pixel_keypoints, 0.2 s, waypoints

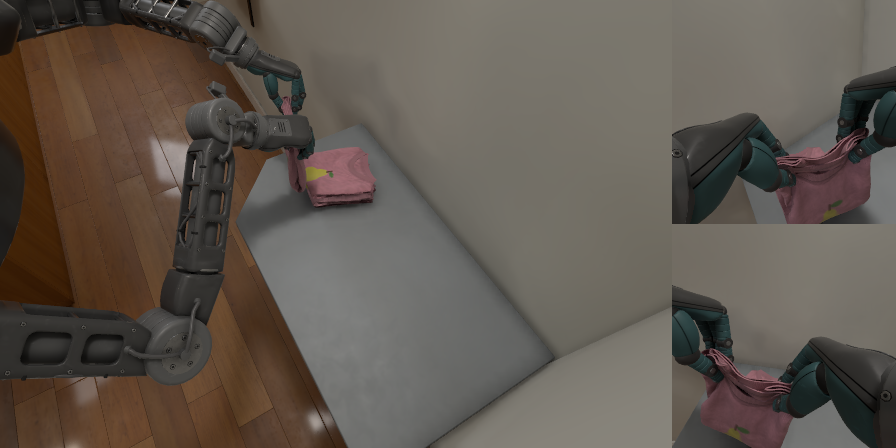R -82 -168 813, 7 17 98, 97 -24 -3, 2, tips 14 33 125, 22 50 126, 1 50 127, -13 47 122. L -97 -251 864, 20 77 61, -97 23 3, 0, tips 15 -34 126, 21 -50 126, 2 -48 126, -13 -47 122. Base. Camera 816, 2 -53 -85

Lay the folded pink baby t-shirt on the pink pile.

R451349511459387509466384510t505536484i497480490m504488493r500501500 L442256510453338509461335509t504463483i497521490m503510494r500499500 B500500500
